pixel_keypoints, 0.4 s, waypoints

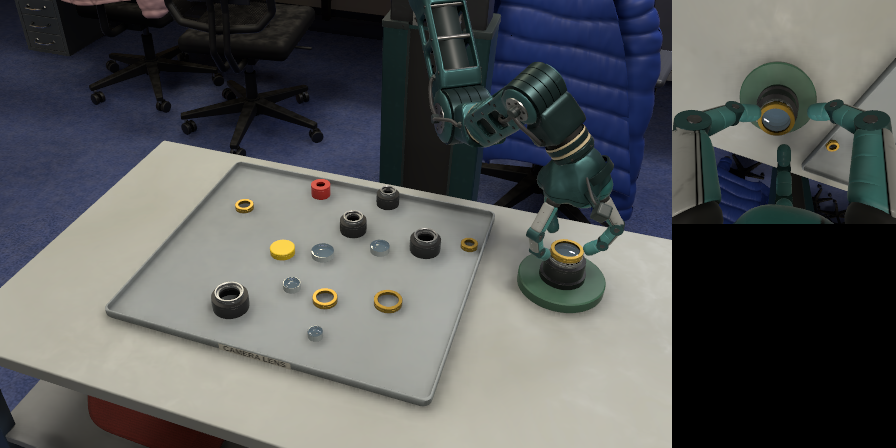R 334 29 1070, 3 80 59, -91 -22 34, 61, tips 0 -38 145, 34 19 146, -34 19 146. Base. Camera 755, -1 -80 -60

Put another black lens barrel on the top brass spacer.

R631416449646540444601507459t500498502i500500501m500500501 B500500500
